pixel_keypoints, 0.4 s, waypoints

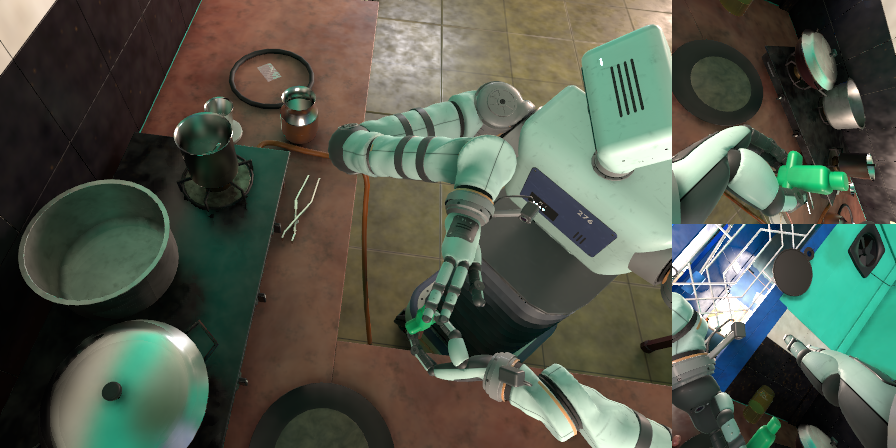R 151 103 611, -17 92 35, -43 25 -87, 26, tips 52 84 64, 22 118 84, 4 127 88. L 131 150 682, -46 -77 44, 62 -64 -46, 26, tips 12 -18 104, 17 -55 105, 4 -58 105. Camera 934, 4 -51 -86

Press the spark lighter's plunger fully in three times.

R629503508608614504602633511t495503499i501503497m500502498 L632757504593638504579653495t502474492i501516495m500511496
